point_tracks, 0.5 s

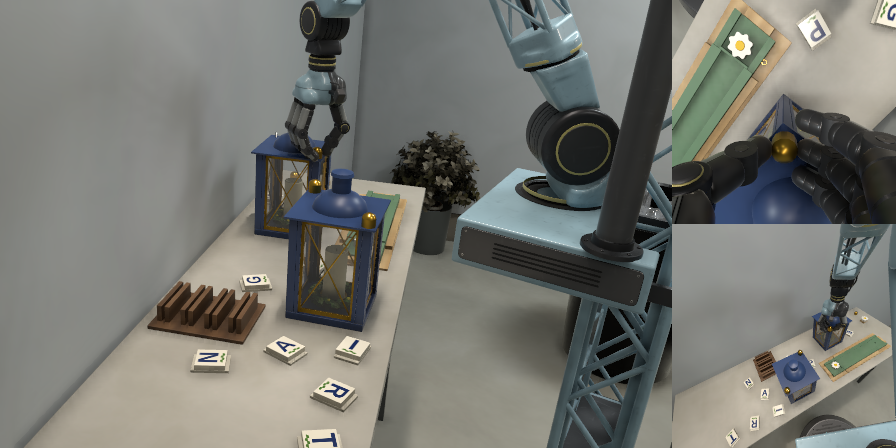R -42 -174 1508, -7 92 38, -91 10 -40, 22, tips 0 -23 176, 30 19 178, 0 22 178, -30 20 178. Camera 651, 7 -92 -38
0: (319.4, 93.9, 1.463)
1: (324.8, 146.1, 1.517)
2: (307.8, 147.0, 1.500)
3: (0.000, -0.023, 0.176)
4: (0.030, 0.019, 0.178)
5: (0.000, 0.022, 0.178)
6: (-0.030, 0.020, 0.178)

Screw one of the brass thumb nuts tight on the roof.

0: (319.6, 94.0, 1.463)
1: (326.1, 146.3, 1.516)
2: (306.5, 146.8, 1.501)
3: (0.000, -0.026, 0.176)
4: (0.030, 0.020, 0.178)
5: (0.000, 0.025, 0.179)
6: (-0.030, 0.022, 0.178)
